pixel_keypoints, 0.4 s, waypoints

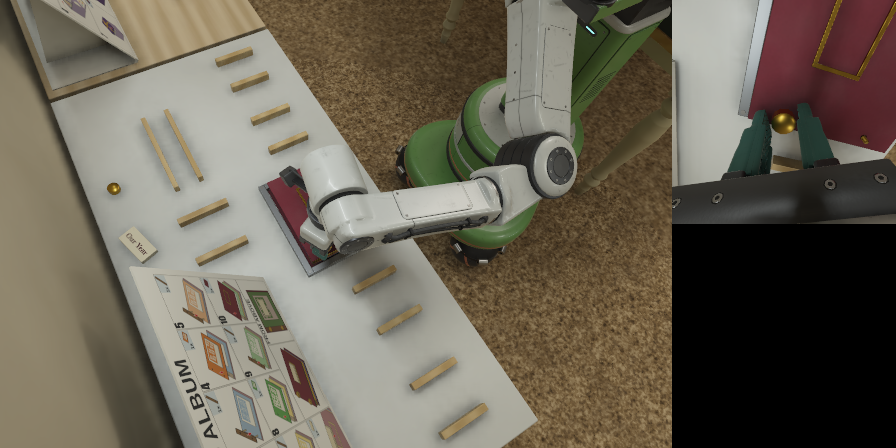R -18 36 781, -6 43 90, 54 -75 39, 29. Base. Camera 773, 6 -43 -90

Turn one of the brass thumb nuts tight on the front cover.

R492484500488536506490521493 B501500500
